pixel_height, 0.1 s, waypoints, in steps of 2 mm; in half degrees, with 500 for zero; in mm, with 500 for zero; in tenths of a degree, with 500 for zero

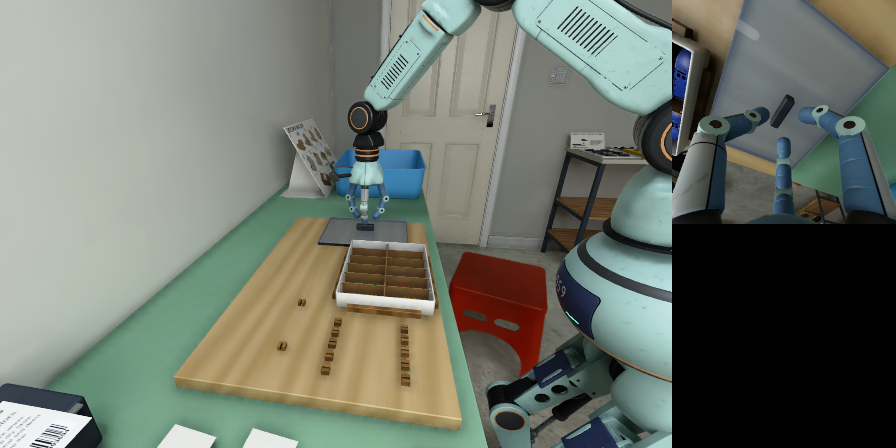R 75 309 795, 0 100 0, 18 0 98, 38, tips 0 -27 147, 23 14 146, -24 13 146. Base. Camera 1181, -1 39 92, 100 2 0

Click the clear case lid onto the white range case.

R365215435500500500499t500502499i500500500m500500500 B500500500
